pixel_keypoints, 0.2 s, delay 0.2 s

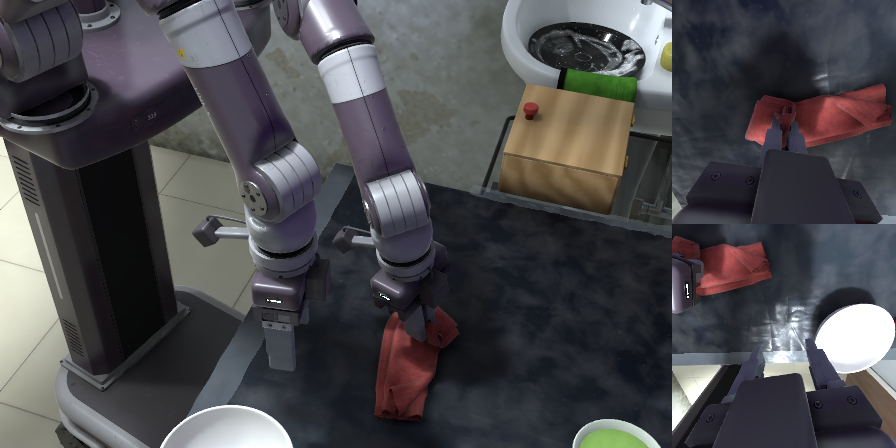R -52 126 961, 1 75 66, -18 65 -74, 59. L 111 132 1114, 19 69 70, -65 62 -44, 11. Base. Camera 867, 0 -75 -66

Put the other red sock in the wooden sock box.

R448551500461627500445705500 L566559493566670488591630497 B500500500
